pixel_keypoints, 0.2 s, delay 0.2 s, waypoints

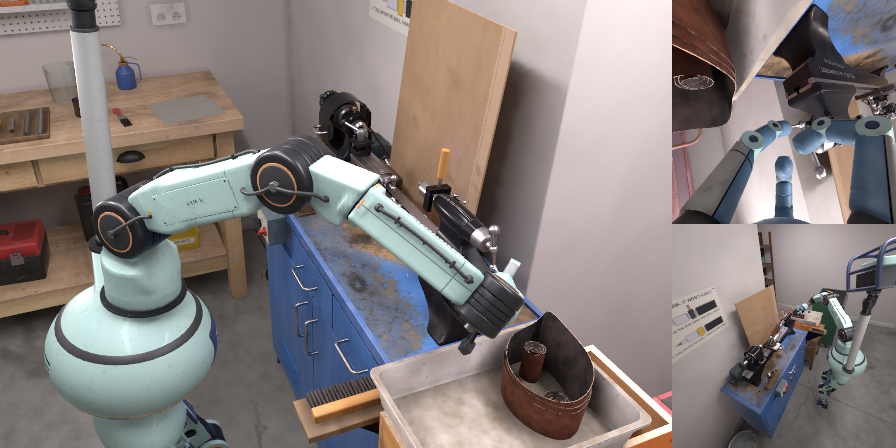R 290 132 1118, 29 7 96, -48 -85 21, 10, tips 0 2 146, 16 9 110, -17 10 110. Base. Camera 1755, 0 -85 -52

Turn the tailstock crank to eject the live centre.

R657594525663601523656583522t500498501i500500499m500500498
